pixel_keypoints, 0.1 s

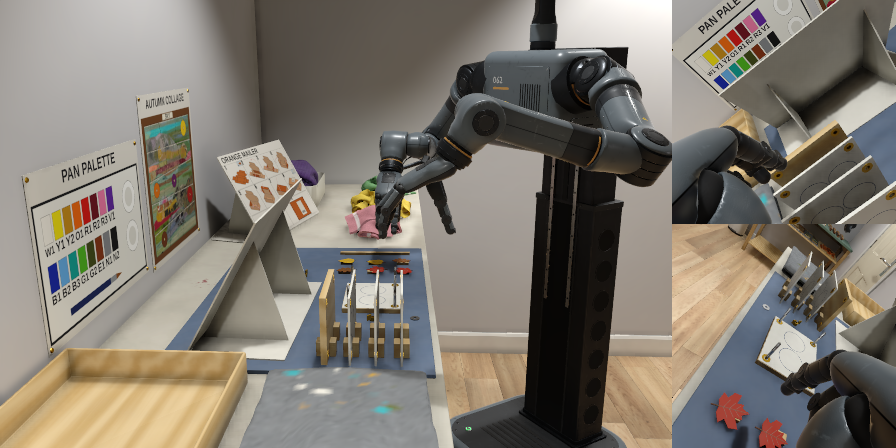R 150 -1 1686, 2 97 26, -26 26 -93, 71, tips 17 -13 122, 29 105 124, 6 44 75, -13 40 67. L 145 7 1150, 2 96 27, 100 0 -9, 96, tips 17 13 122, 29 -106 123, 6 -107 125, -18 -107 121. Base. Camera 557, -2 -97 -26

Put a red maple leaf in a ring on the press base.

R552433497555494495550505500t500502500i500496501m500500499r500501500 L577413506609511506545511506t500499500i500501500m500502500r500502500 B500500500
